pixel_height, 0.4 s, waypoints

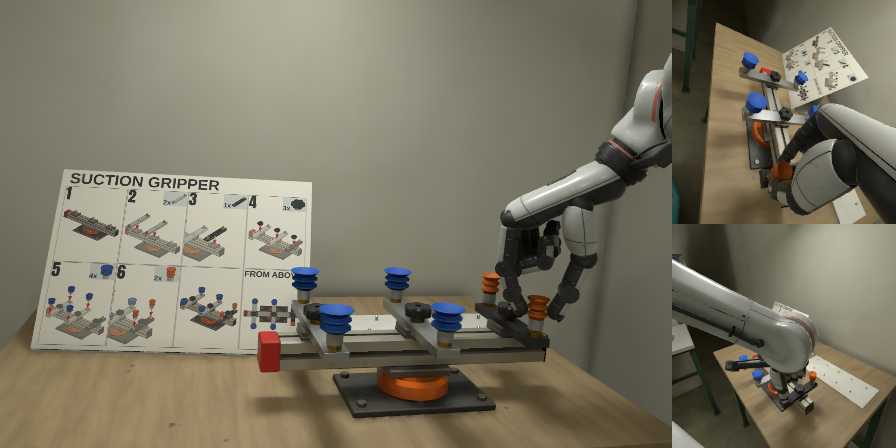R 278 211 752, 2 100 -1, -92 2 38, 10, tips 21 44 176, 22 88 178, 9 64 89, -15 61 79, -32 60 72. Base. Camera 363, 1 16 99, 100 -6 0

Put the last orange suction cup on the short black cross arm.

R537302152500500500499t500500500i500500500m500500500r500500500l501500500 B500500500
